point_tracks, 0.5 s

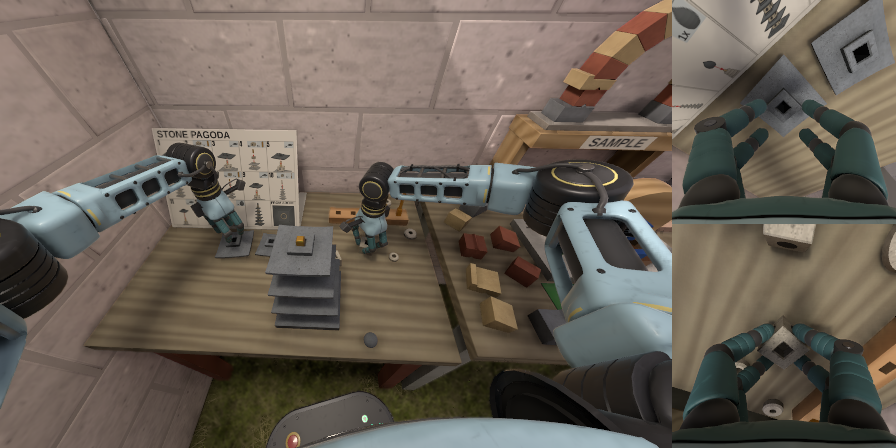R 91 56 657, 0 68 74, -49 -64 59, 17, tips 19 -17 130, 19 16 130, -19 17 131, -19 -18 131. L -302 17 632, 0 68 74, 77 47 -44, 36, tips 19 26 131, 19 -26 131, -19 -26 131, -19 26 131. Base. Camera 1254, 0 -68 -74
0: (371.1, 213.2, 0.568)
1: (369.8, 246.6, 0.646)
2: (362.6, 237.9, 0.668)
3: (0.019, -0.017, 0.130)
4: (0.019, 0.016, 0.130)
5: (-0.019, 0.017, 0.131)
6: (-0.019, -0.018, 0.131)
10: (210.5, 196.6, 0.544)
11: (233.5, 234.1, 0.620)
12: (222.4, 224.4, 0.644)
13: (0.019, 0.026, 0.131)
14: (0.019, -0.026, 0.131)
15: (-0.019, -0.026, 0.131)
16: (-0.019, 0.026, 0.131)
base: (0.000, 0.000, 0.000)

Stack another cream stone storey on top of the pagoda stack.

0: (370.3, 187.4, 0.490)
1: (367.3, 227.0, 0.572)
2: (362.4, 221.5, 0.585)
3: (0.018, -0.004, 0.125)
4: (0.019, -0.006, 0.120)
5: (-0.019, -0.006, 0.120)
6: (-0.019, 0.006, 0.120)
10: (210.4, 196.7, 0.543)
11: (233.4, 234.2, 0.619)
12: (222.3, 224.5, 0.644)
13: (0.019, 0.027, 0.131)
